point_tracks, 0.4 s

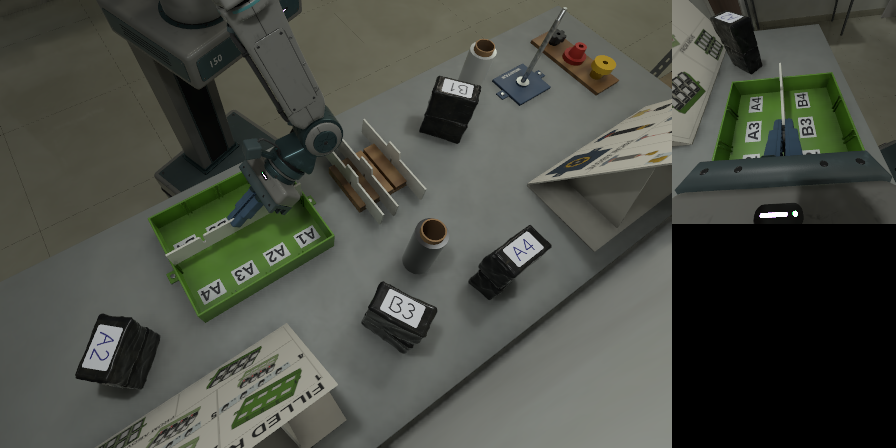R -182 -10 734, -68 66 32, -55 -75 36, 3. Camera 741, 3 -45 -89
0: (277.2, 171.9, 0.696)
1: (238.9, 222.2, 0.730)
2: (233.1, 212.8, 0.739)

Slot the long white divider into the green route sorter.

0: (278.7, 180.4, 0.719)
1: (241.2, 228.1, 0.754)
2: (236.3, 220.2, 0.762)
